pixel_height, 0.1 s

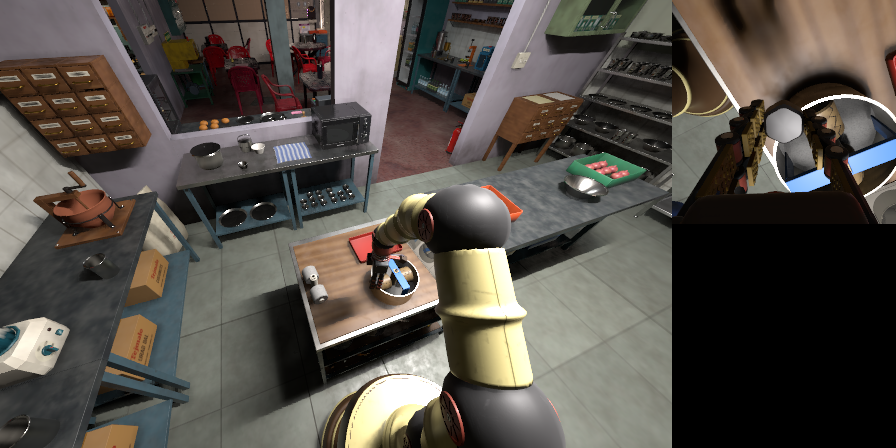R 163 830 473, 1 100 0, 9 0 100, 41. Base. Camera 1026, 0 72 69, 100 0 0

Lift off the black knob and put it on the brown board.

R364288179499514501491
